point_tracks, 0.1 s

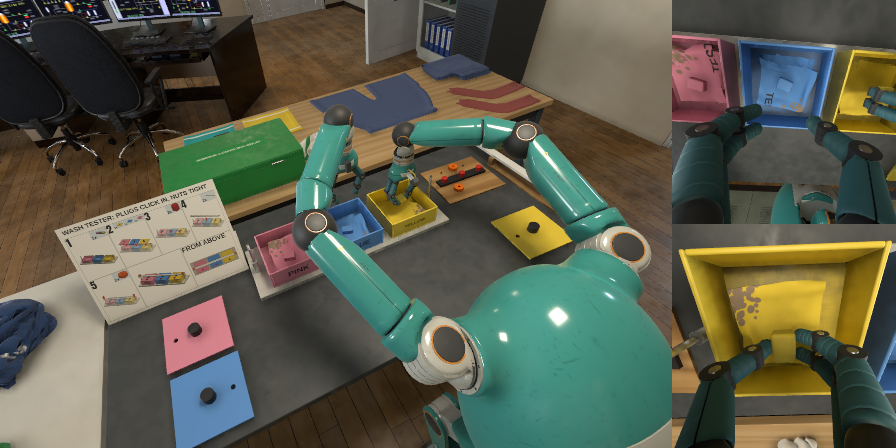R 216 -87 1127, 9 70 71, -90 36 -25, 21, tips 0 -20 145, 12 19 147, -12 19 147. L 26 -90 991, 9 70 71, 90 -36 25, 49, tips 0 34 146, 12 -32 147, -12 -32 147. Base. Camera 850, -9 -70 -71
0: (401.7, 167.0, 1.042)
1: (405.3, 194.5, 1.132)
2: (394.7, 198.8, 1.122)
3: (0.000, -0.020, 0.145)
4: (0.012, 0.019, 0.147)
5: (-0.012, 0.019, 0.147)
10: (341.0, 158.0, 0.905)
11: (354.4, 188.3, 0.999)
12: (333.4, 196.3, 0.982)
13: (0.000, 0.034, 0.146)
14: (0.012, -0.032, 0.147)
15: (-0.012, -0.032, 0.147)
base: (0.000, 0.000, 0.000)

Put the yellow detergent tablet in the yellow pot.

0: (401.3, 173.5, 1.060)
1: (403.0, 200.9, 1.148)
2: (396.3, 203.6, 1.141)
3: (0.000, -0.009, 0.142)
4: (0.012, 0.010, 0.144)
5: (-0.012, 0.010, 0.144)
10: (341.1, 158.0, 0.905)
11: (354.5, 188.2, 0.999)
12: (333.4, 196.3, 0.982)
